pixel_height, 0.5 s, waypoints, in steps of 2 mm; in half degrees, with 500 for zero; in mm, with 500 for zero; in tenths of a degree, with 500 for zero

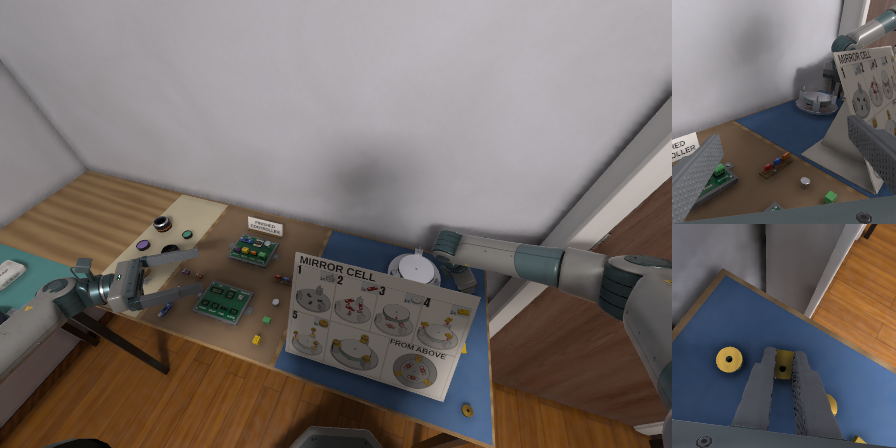R 419 788 447, 51 86 5, 10 0 -99, 17. L -354 598 387, 91 16 39, 41 -22 -88, 128. Base. Camera 1569, 0 74 67, 100 0 0

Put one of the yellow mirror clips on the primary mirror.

R474274427500437500483 L194269486500500500500 B500500500
